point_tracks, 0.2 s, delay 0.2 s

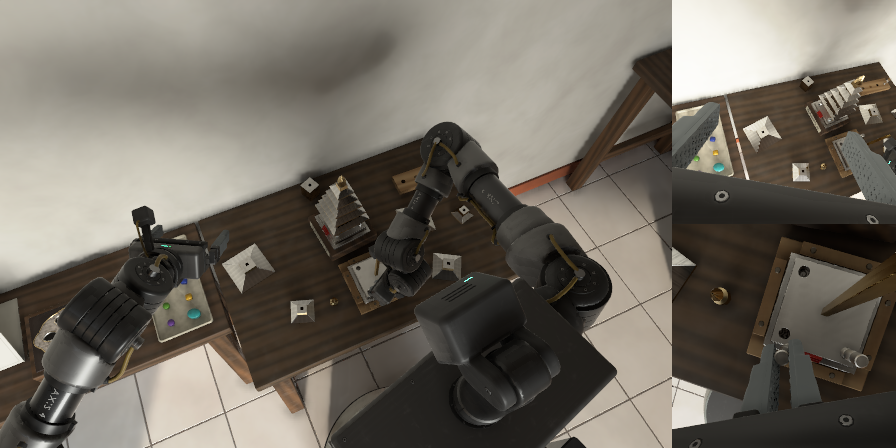R 106 163 1293, -28 24 93, 60 -72 36, 10. L -256 19 879, 8 -36 93, 100 7 -6, 110. Base. Camera 2095, -2 -47 -88
0: (393.6, 279.2, 1.182)
1: (372.4, 290.0, 1.288)
2: (379.0, 281.1, 1.299)
10: (162.6, 263.2, 0.767)
11: (226.1, 236.6, 0.875)
12: (154.1, 231.1, 0.882)
base: (0.000, 0.000, 0.000)

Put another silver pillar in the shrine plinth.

0: (389.5, 277.2, 1.192)
1: (369.5, 286.9, 1.299)
2: (374.0, 281.0, 1.307)
10: (162.7, 263.1, 0.767)
11: (226.1, 236.6, 0.875)
12: (154.2, 231.0, 0.882)
